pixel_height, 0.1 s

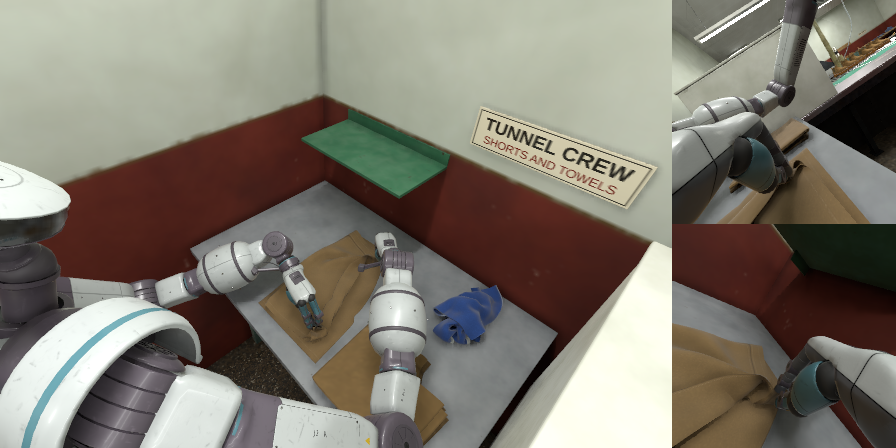R 163 905 835, 2 94 34, 4 -34 94, 0, tips 23 50 154, 32 67 156, 6 62 155. L -73 911 575, 27 88 -39, -51 47 72, 0, tips 15 -57 151, 27 -60 154, 4 -63 155. Base. Camera 952, 0 67 74, 100 0 0

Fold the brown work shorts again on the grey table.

R380256047500500500501t502530487i497480491m500490495 L309321042501500501500t509479491i501515494m502511495 B500500500
